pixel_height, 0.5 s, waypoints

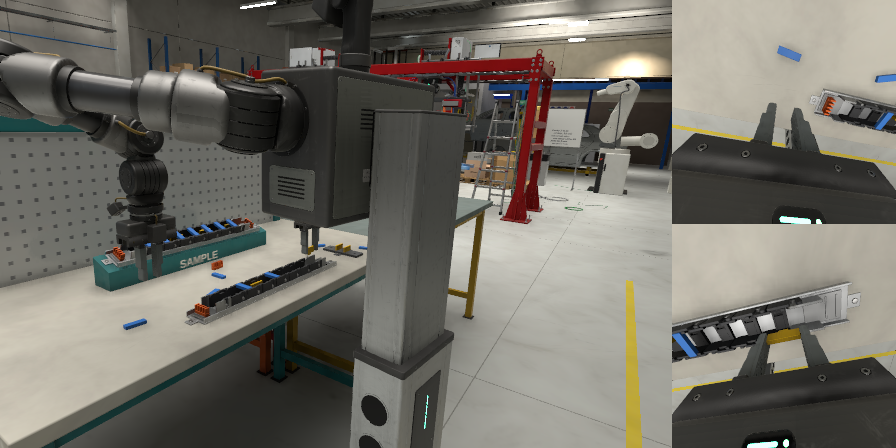R -69 394 1304, 1 100 0, 55 -1 83, 43. L -391 331 868, 0 100 0, 56 0 83, 22. Base. Camera 476, 1 23 97, 100 -4 0

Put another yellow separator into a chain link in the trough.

R284258070500500500491 L149272145 B500500500
